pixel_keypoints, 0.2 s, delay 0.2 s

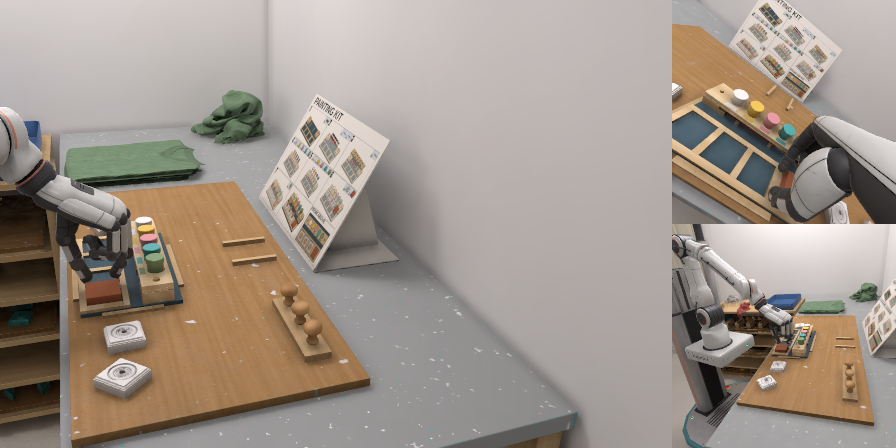R -417 82 1164, -4 92 40, 93 -10 34, 13, tips 21 42 177, 23 91 178, 7 62 106, -14 57 94, -30 55 85. Base. Camera 1416, 4 -92 -40

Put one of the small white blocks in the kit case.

R260480502255575501277571503t500499500i502501500m498500500r500500500l501500500 B500500500
